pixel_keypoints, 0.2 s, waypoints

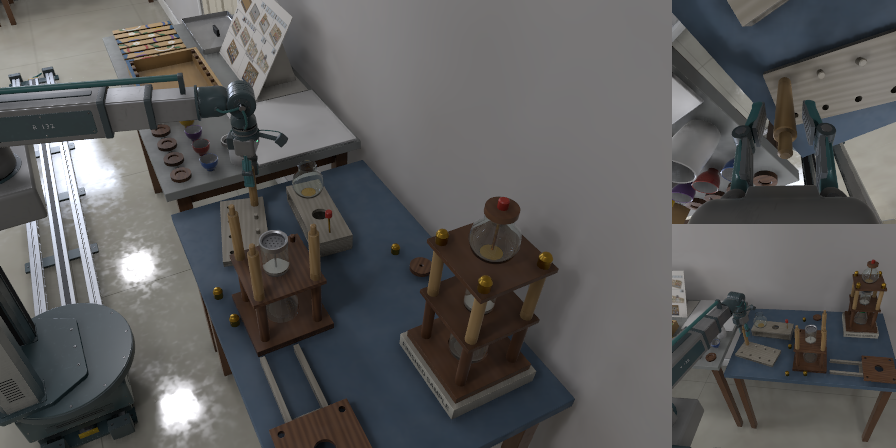R -225 -128 1491, 1 75 67, -9 66 -74, 42. Camera 1011, -1 -75 -67

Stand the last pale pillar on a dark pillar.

R410371501417418501413438501
